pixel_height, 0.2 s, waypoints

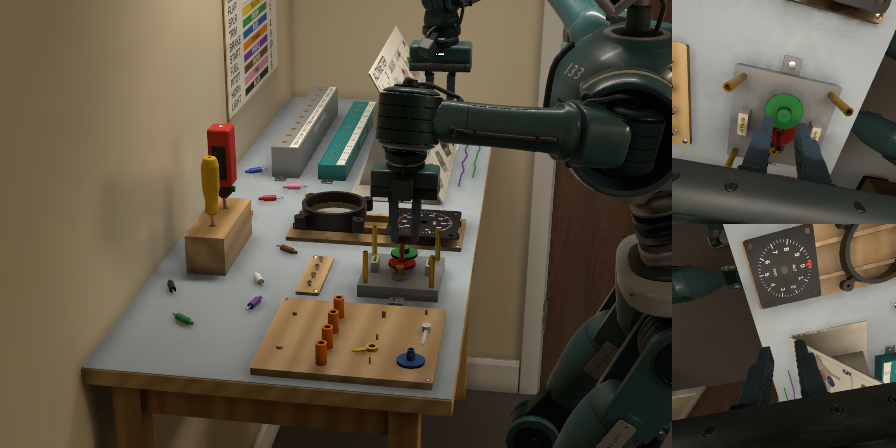R 190 594 2006, 1 100 1, -99 1 17, 24. L 113 740 1746, 1 100 1, 98 -1 -19, 23. Base. Camera 809, 0 38 92, 100 1 0

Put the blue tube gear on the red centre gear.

R439106215 L404230088500499500501 B500500500
